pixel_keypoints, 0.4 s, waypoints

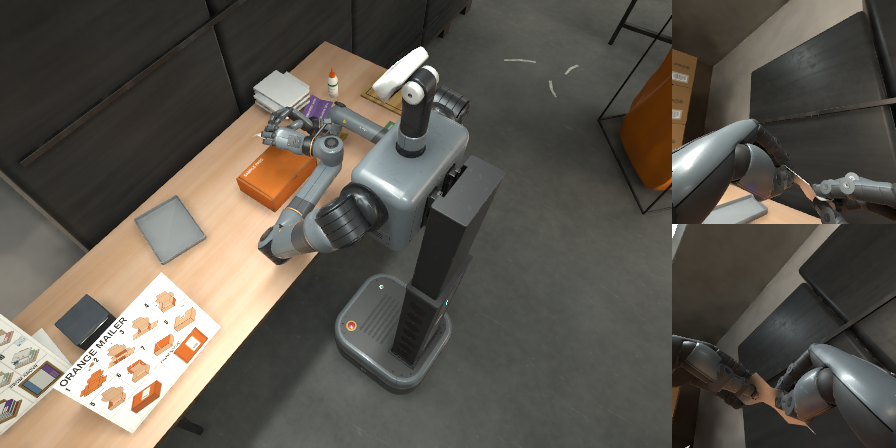R -203 -318 1504, -77 55 -33, -43 -83 -36, 0, tips 16 43 123, 24 53 125, 6 55 124, -13 48 121. L -212 -292 1451, -66 -21 72, 72 9 69, 0, tips 16 -41 123, 24 -55 125, 6 -55 124, -13 -50 121. Base. Camera 2237, -4 -51 -86

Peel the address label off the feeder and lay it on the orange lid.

R467331500t504518493i499486494m500493497r500500500 L455367500439365507428361494t501519501i501489500m500488501r498487499 B500500500
